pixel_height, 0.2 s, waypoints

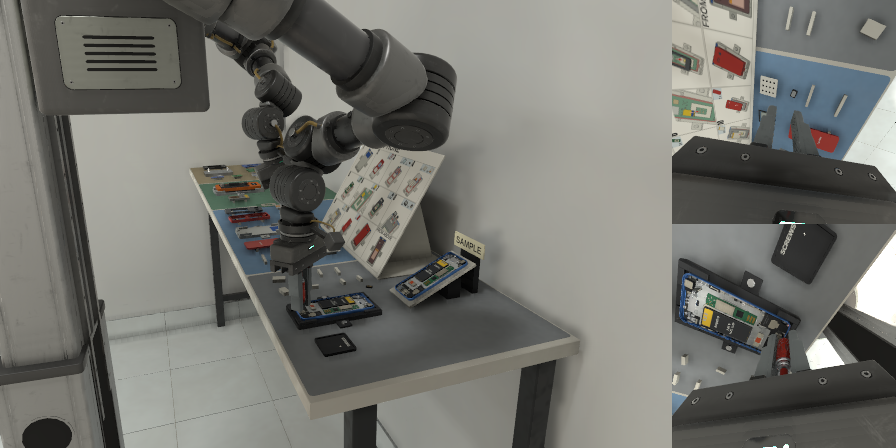R -64 390 814, 1 100 0, -49 0 -87, 15. L -95 297 1141, 32 94 15, -90 35 -26, 22. Base. Camera 430, 0 29 96, 100 0 0

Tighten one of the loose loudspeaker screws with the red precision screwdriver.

R299301040500565500486 L295205133 B500500500
